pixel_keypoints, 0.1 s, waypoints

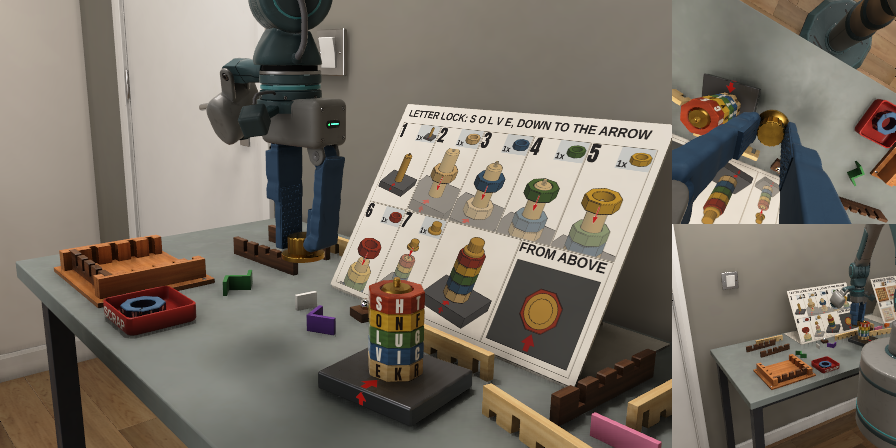R -47 13 750, 0 97 24, -73 -16 66, 31. Base. Camera 340, 0 -97 -24

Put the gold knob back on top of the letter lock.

R472346481480518494466514467 B500501500
